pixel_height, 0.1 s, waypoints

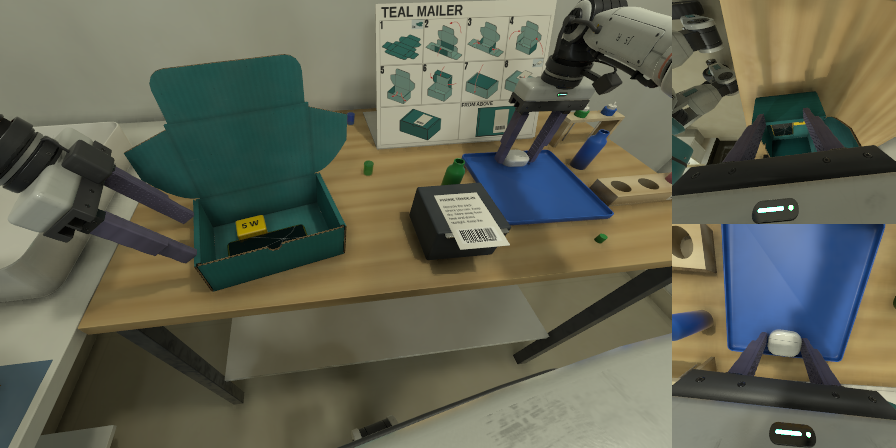R 418 380 543, 0 100 0, -100 0 -6, 63. L -228 320 263, 47 86 18, -37 1 93, 70. Base. Head -17 49. Camera 402, 0 75 66, 100 0 0

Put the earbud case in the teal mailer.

R515155021501500500460 L184234077500500502500 B500500500
